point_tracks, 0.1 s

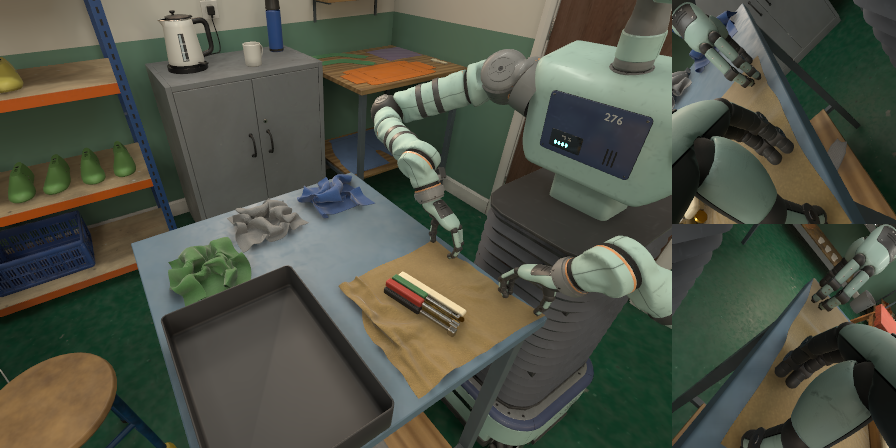R 246 49 860, 1 80 60, 54 50 -68, 48, tips 13 9 105, 18 70 105, 4 70 105. L 363 148 726, -1 78 62, 62 49 -61, 48, tips 13 -9 105, 18 -69 105, 3 -70 105. Base. Camera 576, -1 -80 -60
0: (451.1, 200.9, 0.788)
1: (431.6, 236.8, 0.883)
2: (453.2, 252.8, 0.837)
3: (0.013, 0.009, 0.105)
4: (0.018, 0.070, 0.105)
5: (0.004, 0.070, 0.105)
10: (543.9, 254.2, 0.652)
11: (538.7, 310.5, 0.706)
12: (506.4, 289.1, 0.747)
13: (0.013, -0.009, 0.105)
14: (0.018, -0.069, 0.105)
15: (0.003, -0.070, 0.105)
base: (0.000, 0.000, 0.000)

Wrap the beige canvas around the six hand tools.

0: (450.6, 203.3, 0.792)
1: (431.2, 238.8, 0.887)
2: (452.8, 254.8, 0.841)
5: (0.004, 0.069, 0.105)
10: (542.8, 256.7, 0.656)
11: (537.9, 312.7, 0.709)
12: (505.5, 291.1, 0.751)
14: (0.018, -0.070, 0.105)
